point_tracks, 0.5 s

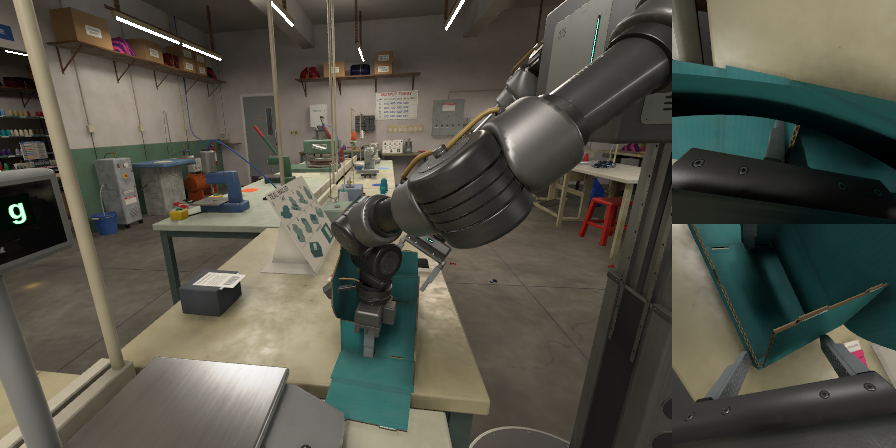R 184 132 847, -57 82 3, -78 -55 29, 96. L 69 258 667, -3 95 30, 28 -28 92, 2. Base. Camera 454, -3 -96 -28
0: (431.8, 236.0, 0.844)
1: (424.2, 287.1, 0.830)
2: (386.8, 260.5, 0.864)
10: (372.1, 296.9, 0.631)
11: (369.5, 345.1, 0.677)
12: (367.4, 351.9, 0.657)
base: (0.000, 0.000, 0.000)

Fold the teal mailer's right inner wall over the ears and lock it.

0: (418.5, 236.9, 0.812)
1: (422.7, 290.4, 0.805)
2: (379.3, 271.7, 0.833)
10: (371.1, 301.0, 0.633)
11: (369.9, 349.3, 0.678)
12: (368.0, 355.6, 0.659)
